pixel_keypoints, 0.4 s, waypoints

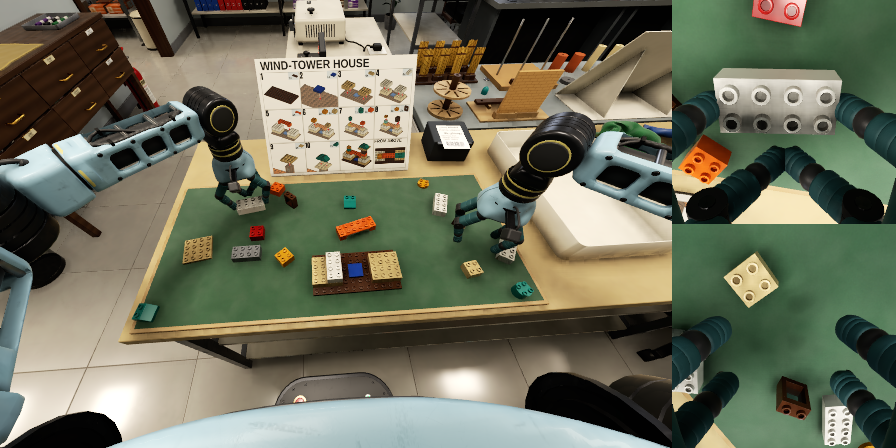R 291 24 512, -2 58 81, -94 -29 19, 56, tips 18 -36 131, 19 36 131, -19 36 131, -19 -36 131. L -217 -66 611, 0 58 82, -96 23 -17, 56, tips 18 33 130, 19 -40 131, -19 -4 131, -19 5 131. Base. Head -4 54. Camera 532, 0 -59 -81

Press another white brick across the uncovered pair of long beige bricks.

R716467579697532557657509571t500499499i500500500m500500500r500500500 L423436362426509368446482401t500467488i500553477m500542459r500456460 B500500500
